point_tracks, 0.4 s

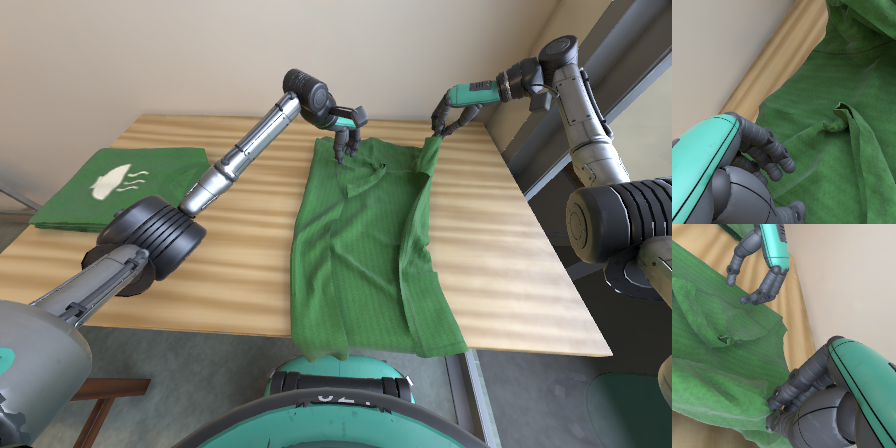R 262 -232 567, -20 44 87, -92 -39 -1, 0, tips 15 38 125, 22 51 126, 4 49 126, -12 47 122, -28 49 110. L 26 -179 589, 3 59 81, -59 66 -46, 26, tips 15 -26 124, 21 -67 125, 4 -68 125, -13 -67 121, -28 -70 109. Base. Head 3 46. Camera 1249, -1 -57 -82
0: (473.6, 84.8, 0.462)
1: (442.3, 133.0, 0.567)
2: (435.0, 129.9, 0.567)
3: (0.015, 0.038, 0.125)
4: (0.022, 0.051, 0.126)
5: (0.004, 0.049, 0.126)
6: (-0.012, 0.047, 0.122)
7: (-0.028, 0.049, 0.110)
10: (345.4, 109.4, 0.492)
11: (339.9, 159.7, 0.578)
12: (349.9, 150.4, 0.600)
13: (0.015, -0.026, 0.124)
14: (0.021, -0.067, 0.125)
15: (0.004, -0.068, 0.125)
16: (-0.013, -0.067, 0.121)
17: (-0.028, -0.070, 0.109)
base: (0.000, 0.000, 0.000)
head: (0.051, 0.798)

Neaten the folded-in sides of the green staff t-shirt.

0: (473.7, 84.8, 0.462)
1: (442.3, 133.0, 0.567)
2: (435.1, 129.9, 0.567)
3: (0.021, 0.083, 0.099)
4: (0.018, 0.024, 0.112)
5: (0.005, 0.036, 0.118)
7: (-0.028, 0.050, 0.109)
10: (342.9, 108.3, 0.495)
11: (337.1, 159.6, 0.579)
12: (348.6, 148.1, 0.606)
13: (0.015, -0.020, 0.124)
14: (0.021, -0.073, 0.125)
15: (0.004, -0.073, 0.125)
16: (-0.013, -0.073, 0.121)
17: (-0.028, -0.075, 0.109)
